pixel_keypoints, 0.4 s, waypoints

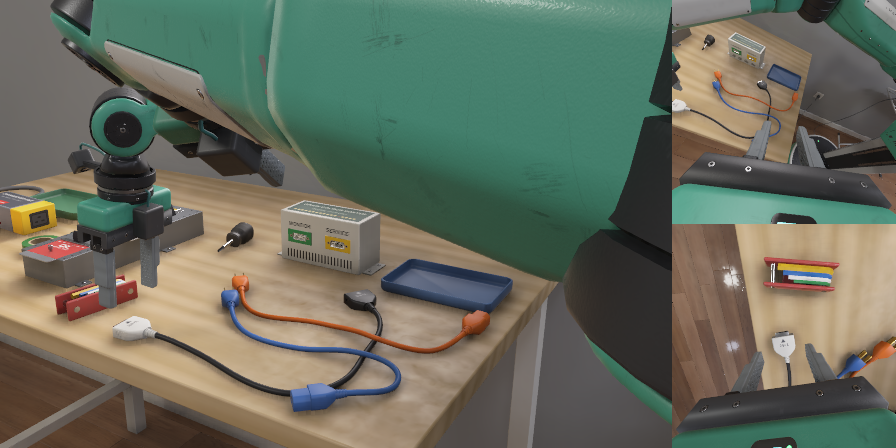R -259 79 827, -7 94 34, 45 -27 85, 61. L -32 -47 557, 40 37 84, 91 -5 -42, 38. Camera 392, 0 -95 -30

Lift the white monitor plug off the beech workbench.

R292474506 L390326513494411523433428515
